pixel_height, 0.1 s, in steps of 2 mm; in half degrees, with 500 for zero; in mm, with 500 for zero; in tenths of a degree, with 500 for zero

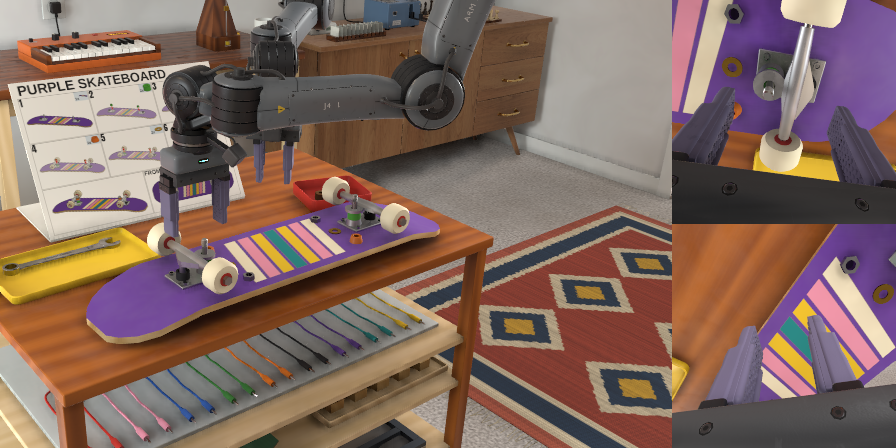R -90 531 1413, 0 100 0, 100 0 -6, 40. L -198 531 1194, 0 100 0, -75 0 -66, 79. Base. Camera 1411, 2 40 91, 100 -4 0

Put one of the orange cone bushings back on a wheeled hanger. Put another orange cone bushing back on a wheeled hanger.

R273174440 L195220440 B499501499
